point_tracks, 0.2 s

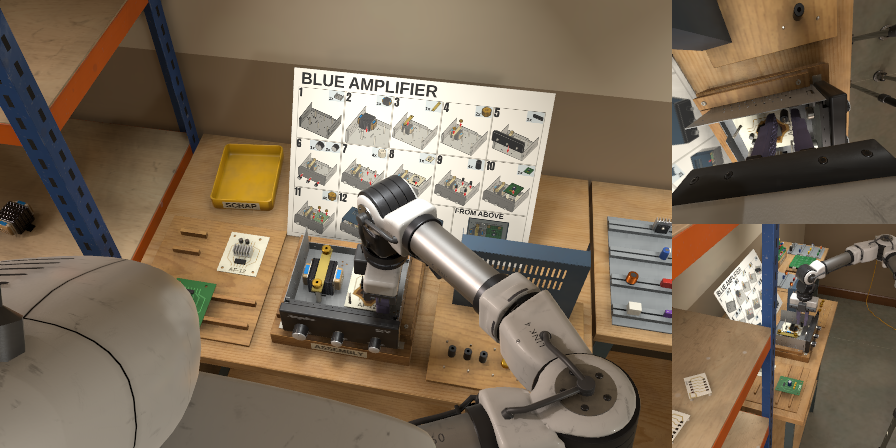R 76 117 1054, 4 63 77, -21 76 -61, 20. Base. Camera 961, -4 -63 -77
0: (385.2, 251.9, 0.961)
1: (385.8, 287.2, 1.066)
2: (381.7, 308.6, 1.041)
base: (0.000, 0.000, 0.000)

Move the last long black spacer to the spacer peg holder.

0: (385.2, 251.9, 0.960)
1: (385.2, 290.4, 1.062)
2: (382.3, 305.2, 1.045)
